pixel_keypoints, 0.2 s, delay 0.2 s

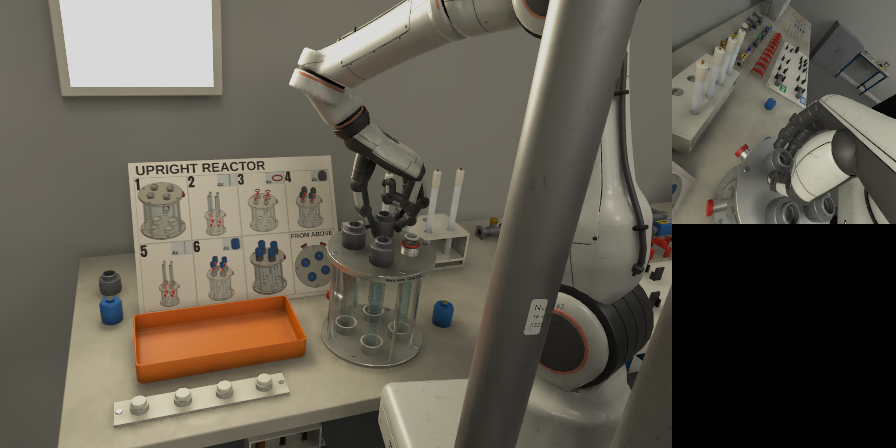R 87 -10 1018, -7 90 43, 98 -2 20, 32, tips 22 41 176, 34 95 178, 8 94 178, -14 57 86, -30 57 77. Base. Camera 642, 7 -90 -42

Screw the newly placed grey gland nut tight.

R553399503538486517554495486t503530490i498484495m500485494r499502495l499502495
